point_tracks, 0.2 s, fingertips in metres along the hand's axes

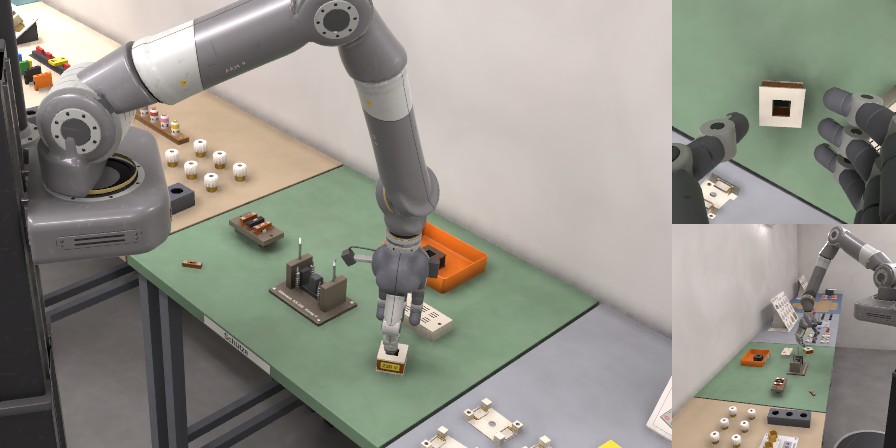R 106 184 1708, -4 85 52, 20 -50 84, 65, tips 0 -45 176, 30 43 178, 0 43 178, -30 43 178. Base. Camera 1123, 4 -85 -52
0: (399.5, 270.4, 1.645)
1: (390.8, 340.5, 1.672)
2: (397.8, 312.3, 1.743)
3 thumb: (0.000, -0.045, 0.176)
4 index: (0.030, 0.043, 0.178)
5 middle: (0.000, 0.043, 0.178)
6 ring: (-0.030, 0.043, 0.178)
base: (0.000, 0.000, 0.000)

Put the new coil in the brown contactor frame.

0: (398.8, 276.0, 1.650)
1: (389.9, 346.0, 1.676)
2: (397.5, 317.3, 1.749)
3 thumb: (0.000, -0.046, 0.176)
4 index: (0.030, 0.044, 0.179)
